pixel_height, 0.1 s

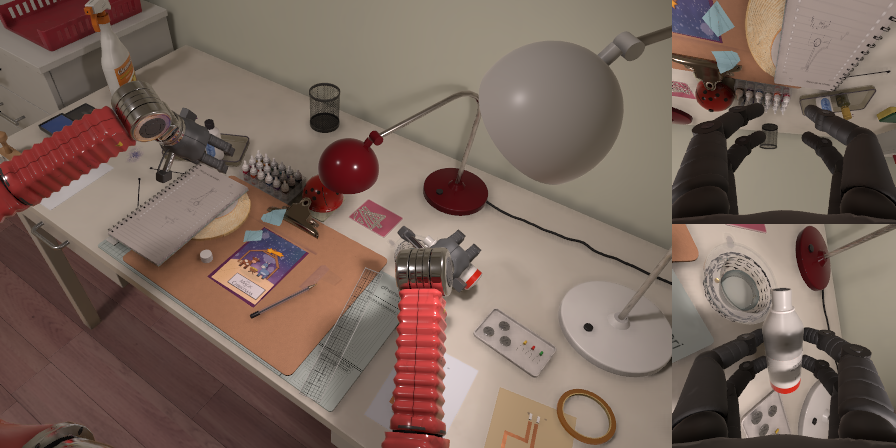R 229 759 626, 38 67 64, 62 -70 36, 35, tips 18 -25 146, 18 25 146, -18 25 146, -18 -26 146. L -243 674 828, 24 81 54, -91 0 42, 44, tips 18 30 146, 18 -30 147, -18 -30 146, -18 30 147. Camera 838, 1 72 69, 100 -2 0

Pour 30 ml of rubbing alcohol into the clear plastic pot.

R452262077511500513485t500526490i500462482m500462482r500537483 L210155164500500500499t500500500m500500500
